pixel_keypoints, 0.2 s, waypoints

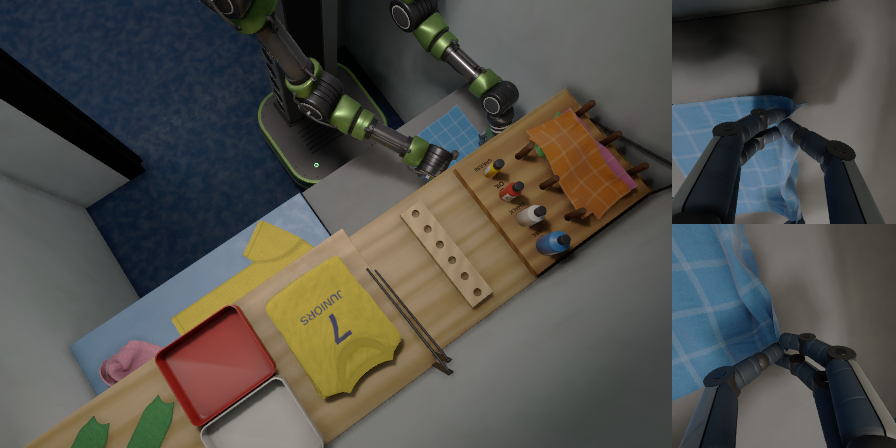R 316 -119 1404, 36 43 83, 34 76 -55, 0, tips 0 -9 141, 12 4 143, -12 -5 144. L 479 -232 1425, 5 19 98, 39 90 -19, 0, tips 0 3 142, 12 -7 146, -12 -9 144. Base. Camera 1376, 0 -19 -98

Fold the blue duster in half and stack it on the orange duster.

R595416506600443506603450506t500510496i500495497m500490494 L663373507653399506650391506t500487493i500515493m500508496 B500500500
